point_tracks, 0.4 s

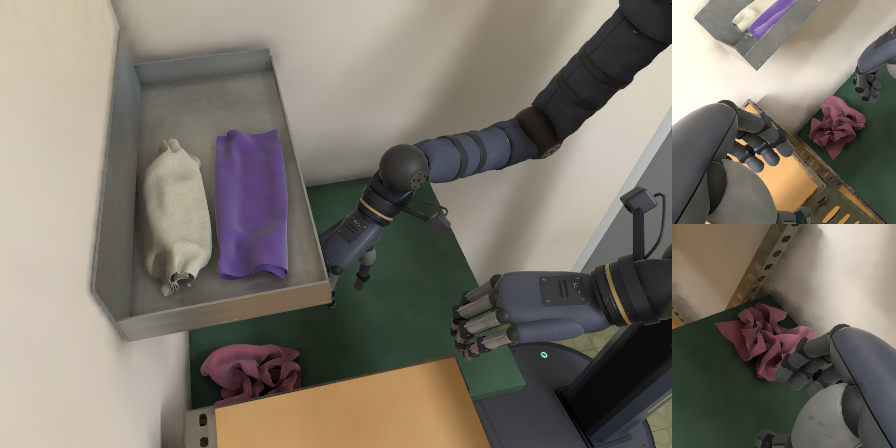R 13 110 821, -6 75 66, -80 35 -48, 45, tips 15 17 124, 21 77 126, 4 77 126, -13 78 122, -28 80 109. L 178 122 585, -24 60 76, 96 24 11, 46, tips 15 -16 124, 21 -77 126, 4 -78 126, -13 -78 122, -28 -80 110. Camera 818, -1 -64 -76
0: (349.2, 236.2, 0.743)
1: (358.9, 282.3, 0.837)
2: (327.1, 299.1, 0.806)
3: (0.015, 0.017, 0.124)
4: (0.021, 0.077, 0.126)
5: (0.004, 0.077, 0.126)
6: (-0.013, 0.078, 0.122)
7: (-0.028, 0.080, 0.109)
10: (547.1, 273.9, 0.493)
11: (515.8, 334.9, 0.588)
12: (462.3, 322.3, 0.581)
13: (0.015, -0.016, 0.124)
14: (0.021, -0.077, 0.126)
15: (0.004, -0.078, 0.126)
16: (-0.013, -0.078, 0.122)
17: (-0.028, -0.080, 0.110)

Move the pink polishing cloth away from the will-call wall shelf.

0: (340.9, 260.2, 0.740)
1: (350.1, 304.1, 0.834)
2: (319.1, 321.2, 0.803)
3: (0.015, 0.018, 0.124)
4: (0.021, 0.076, 0.126)
5: (0.004, 0.076, 0.126)
6: (-0.013, 0.077, 0.122)
7: (-0.028, 0.078, 0.109)
10: (547.2, 274.1, 0.493)
11: (516.0, 335.0, 0.588)
12: (462.3, 322.4, 0.581)
15: (0.004, -0.077, 0.126)
17: (-0.028, -0.080, 0.109)
